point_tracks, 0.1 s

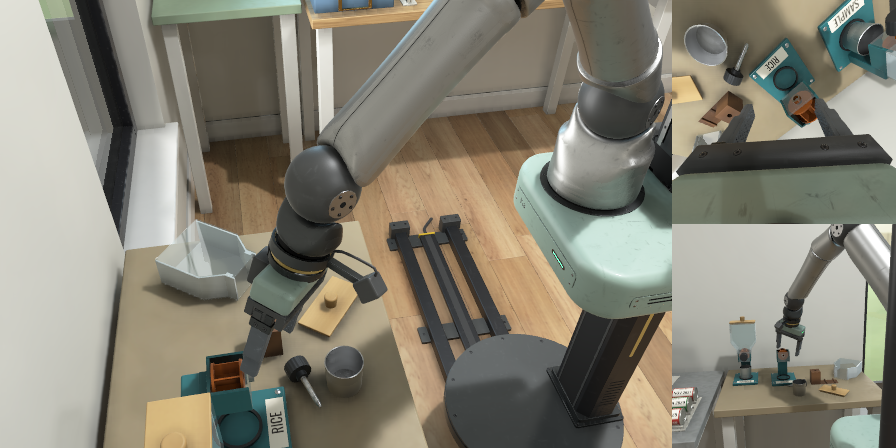R -78 140 729, -29 80 52, -38 40 -83, 80. Camera 752, -1 -74 -67
0: (295.5, 263.0, 0.667)
1: (288.0, 318.5, 0.771)
2: (248.1, 365.9, 0.687)

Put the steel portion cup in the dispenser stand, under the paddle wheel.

0: (309.0, 255.1, 0.688)
1: (311.7, 321.5, 0.785)
2: (253.3, 356.0, 0.698)
